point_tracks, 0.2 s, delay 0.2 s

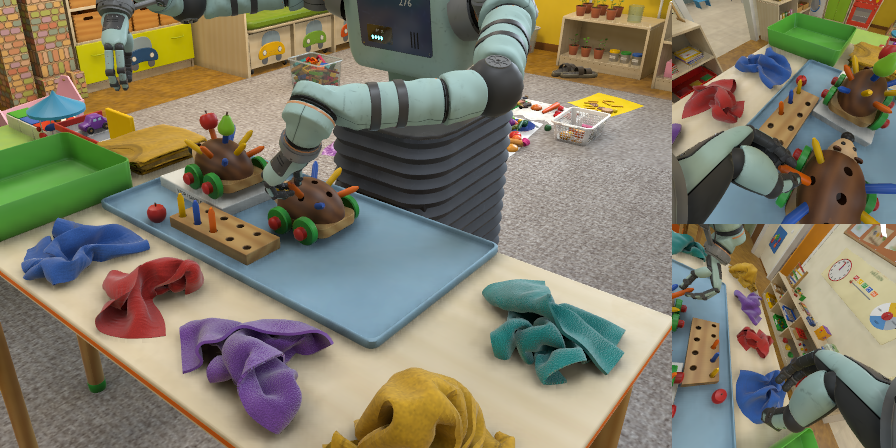R -380 -259 1209, 2 88 48, -2 48 -88, 32, tips 13 17 105, 20 61 105, 5 62 106. L -75 -66 1155, 26 32 91, 83 -55 -4, 5, tips 14 -30 104, 20 -48 105, 5 -48 106. Base. Camera 609, -1 -88 -47
0: (111.7, 10.4, 1.152)
1: (127.7, 75.0, 1.232)
2: (119.1, 83.3, 1.186)
3: (0.013, 0.017, 0.105)
4: (0.020, 0.061, 0.105)
5: (0.005, 0.062, 0.106)
10: (266.6, 155.7, 1.046)
11: (297.5, 180.5, 1.154)
12: (285.2, 188.7, 1.155)
13: (0.014, -0.030, 0.104)
14: (0.020, -0.048, 0.105)
15: (0.005, -0.048, 0.106)
base: (0.000, 0.000, 0.000)

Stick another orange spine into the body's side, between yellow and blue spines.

0: (111.7, 10.4, 1.152)
1: (127.7, 75.0, 1.232)
2: (119.1, 83.4, 1.186)
10: (270.6, 157.7, 1.054)
11: (297.1, 183.4, 1.164)
12: (287.5, 189.7, 1.165)
13: (0.013, -0.034, 0.103)
15: (0.005, -0.045, 0.104)
